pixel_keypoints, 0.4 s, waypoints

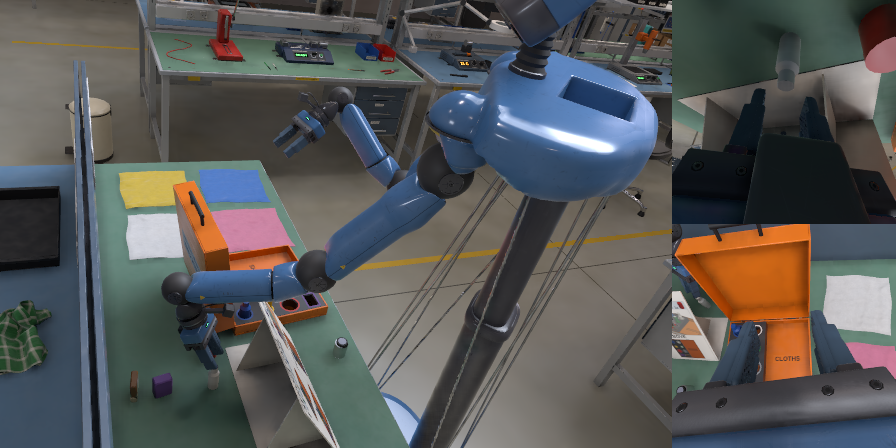R -155 -226 1572, -76 65 -9, -55 -56 62, 53. L -304 332 1328, 25 83 50, 14 -54 83, 38. Base. Camera 1978, 18 -81 -56

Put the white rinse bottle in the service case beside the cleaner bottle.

R478346500 L360657512380697509375720514 B500500500
